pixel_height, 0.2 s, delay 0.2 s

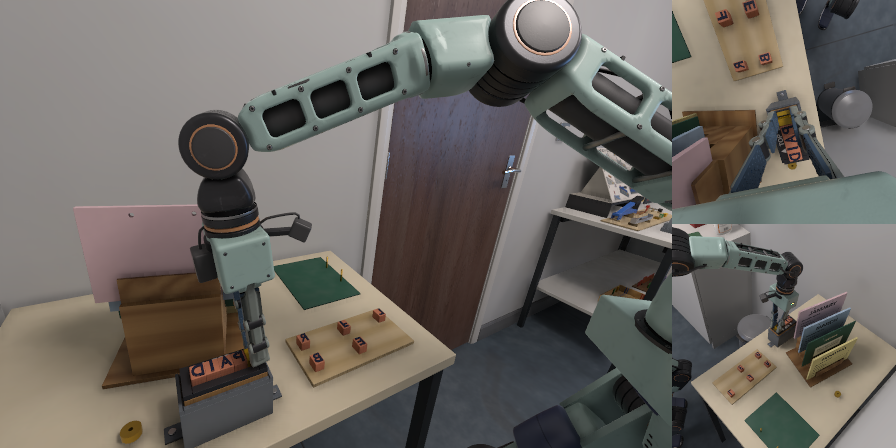R -94 320 354, 11 99 5, 51 -1 -86, 23. Base. Camera 433, 2 35 94, 100 -7 0

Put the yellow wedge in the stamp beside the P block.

R254344109501500500515 B500500500
